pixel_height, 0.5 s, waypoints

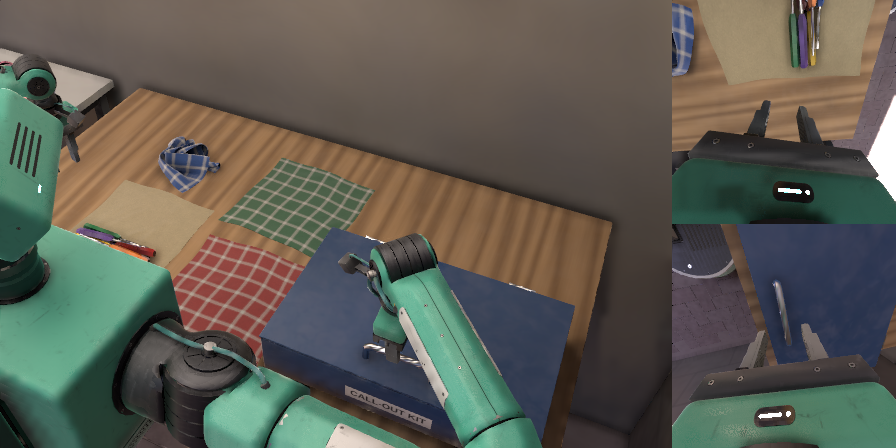R 107 845 616, 6 99 13, 42 -14 90, 51. L -586 878 1110, 0 100 0, -65 0 -76, 40. Base. Camera 1041, 0 69 72, 100 -1 0

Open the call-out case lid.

R399345178500499500493 L063160164500500500500 B500500500
